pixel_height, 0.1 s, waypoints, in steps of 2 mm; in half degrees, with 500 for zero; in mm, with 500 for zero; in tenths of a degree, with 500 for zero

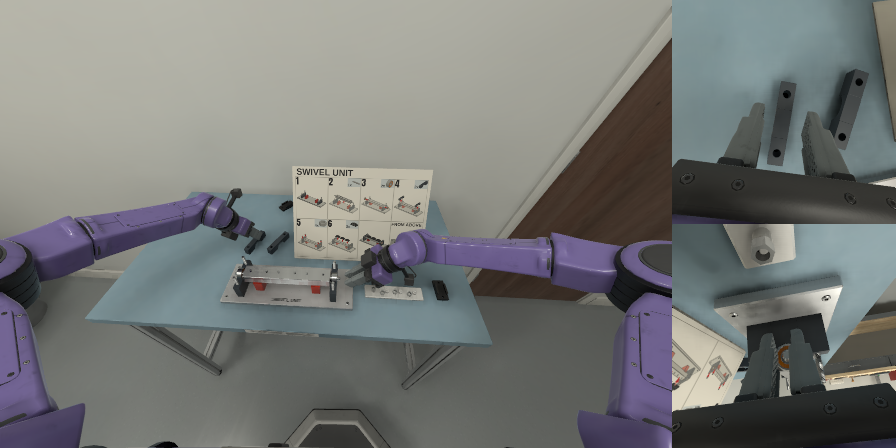R 42 558 337, -68 73 4, -6 0 -100, 16. L -287 564 517, 18 89 43, 92 0 -38, 40. Base. Camera 1482, 0 71 71, 100 0 0

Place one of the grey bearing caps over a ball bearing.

R350278462500499500500 L253236447500499500500 B500500500
